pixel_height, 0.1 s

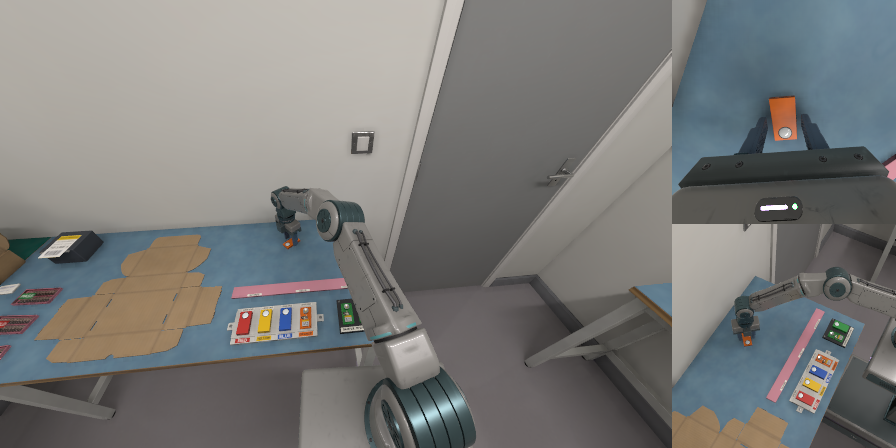R -194 710 666, 0 100 0, 72 0 -70, 48. Base. Camera 734, 0 68 73, 100 0 0

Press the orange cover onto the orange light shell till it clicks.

R290240015500500500500 B500500500
